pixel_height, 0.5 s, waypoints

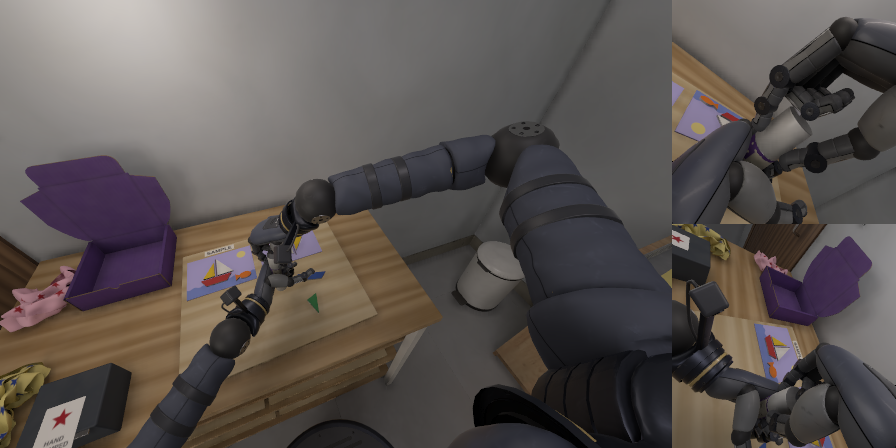R -141 452 333, -3 100 2, -96 -3 28, 12, tips 16 27 124, 16 64 125, 6 43 71, -10 40 62, -21 40 56. L -82 498 366, 88 7 47, 47 -5 -88, 9, tips 15 -12 124, 19 -37 69, 5 -35 68, -9 -32 62, -28 -85 109. Base. Camera 634, 0 71 71, 100 0 0

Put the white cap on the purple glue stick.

R272260186500500500488t500505499i501495499m500500497r500501497l500501497 L302262132499500501503t500500500i500497496m500496495r500497495l500499500 B500500500
